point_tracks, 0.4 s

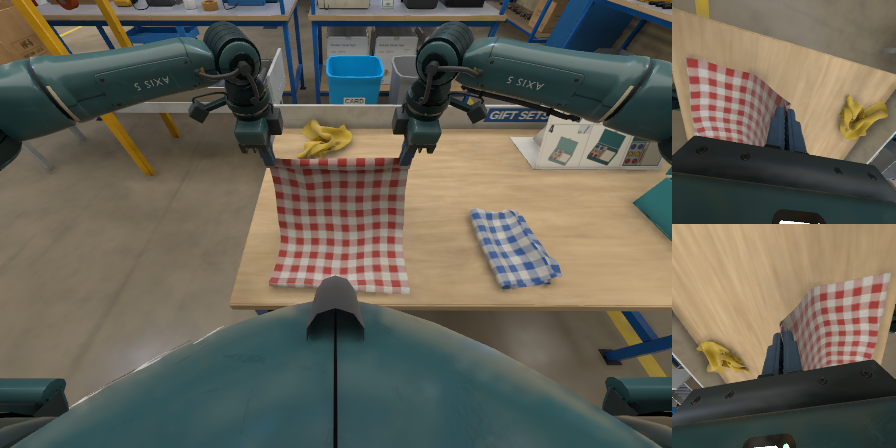R 148 -141 534, -1 46 89, -1 89 -46, 2. L -143 -140 534, 1 46 89, 0 -89 46, 2. Base. Head 0 52. Camera 544, 0 -62 -78
0: (422.5, 108.6, 0.427)
1: (403.6, 153.1, 0.539)
2: (404.8, 161.2, 0.528)
10: (251.0, 108.7, 0.428)
11: (268.8, 153.5, 0.539)
12: (267.5, 161.5, 0.529)
base: (0.000, 0.000, 0.000)
head: (-0.001, 0.899)

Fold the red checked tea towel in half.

0: (414.6, 115.7, 0.472)
1: (398.7, 156.1, 0.583)
2: (399.7, 162.9, 0.573)
10: (259.2, 116.6, 0.473)
11: (273.9, 157.1, 0.584)
12: (272.9, 163.7, 0.574)
head: (-0.004, 0.899)
